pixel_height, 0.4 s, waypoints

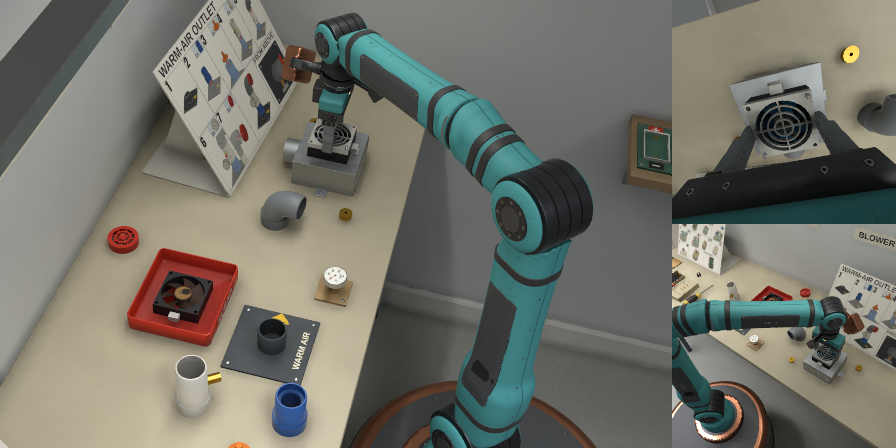R 91 1226 1460, 0 100 0, -23 0 -97, 81. Camera 1326, 6 71 70, 100 -8 0

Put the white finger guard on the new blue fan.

R332132099500500500523
